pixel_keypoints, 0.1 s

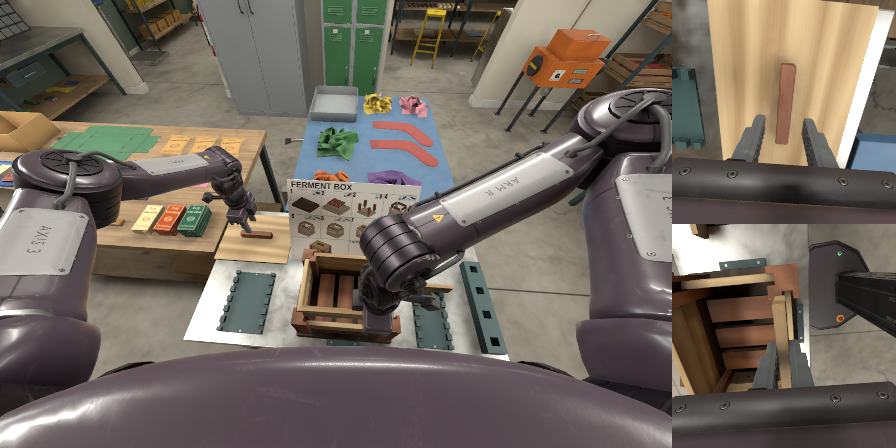R 75 202 506, -1 57 82, -7 82 -57, 11. L -306 1 802, 0 57 82, 8 -82 57, 40. Base. Head 0 55. Camera 766, 0 -57 -82

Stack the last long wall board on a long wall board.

R539617510531632502531646514 L402467500417489500412509500 B500500500 E500500
